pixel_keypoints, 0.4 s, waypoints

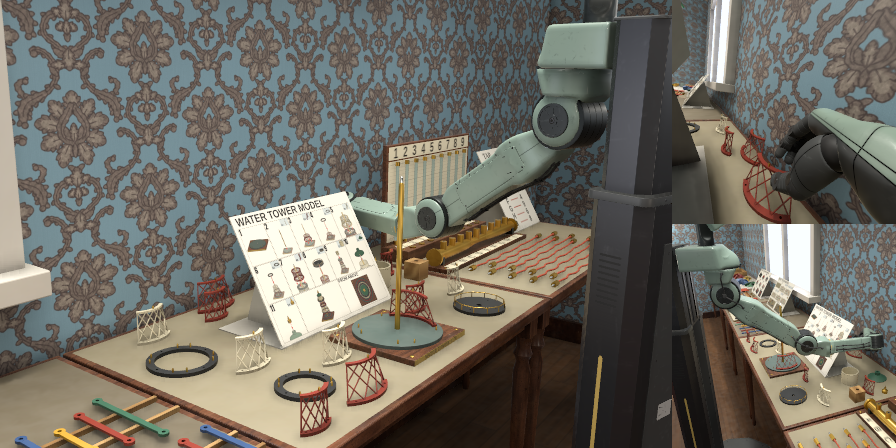R -165 91 1858, -37 86 -36, -89 -43 -11, 24, tips 19 35 149, 30 77 150, 8 78 150, -13 48 80. Base. Camera 1348, 1 -98 -22

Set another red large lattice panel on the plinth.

R453506501444571501426559501t500500500m500500501r500500500 B500500500
